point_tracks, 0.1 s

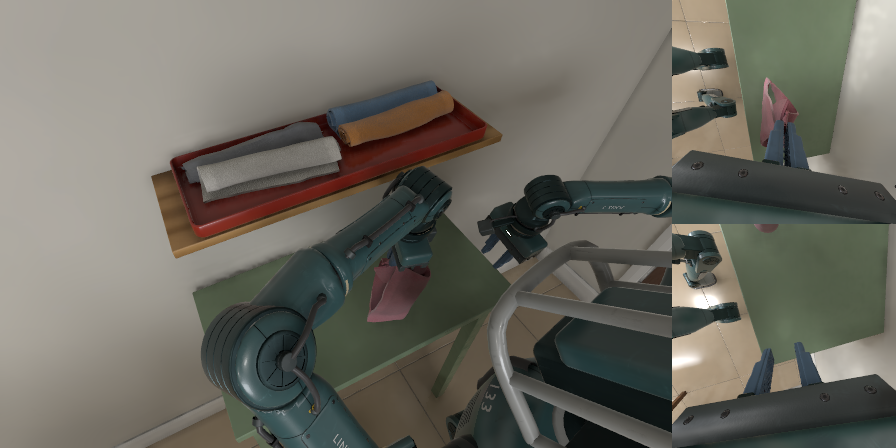R 341 69 850, -11 56 82, -44 -77 46, 30. L 107 61 716, -6 48 87, -20 -86 47, 4. Base. Camera 836, -1 -67 -75
0: (520.3, 224.2, 0.752)
1: (499.8, 264.3, 0.839)
2: (485.3, 245.6, 0.862)
10: (407.9, 224.7, 0.611)
11: (391.7, 250.4, 0.721)
12: (395.2, 262.3, 0.710)
base: (0.000, 0.000, 0.000)

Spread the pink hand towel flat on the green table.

10: (408.8, 224.4, 0.614)
11: (392.4, 249.9, 0.725)
12: (396.1, 262.0, 0.713)
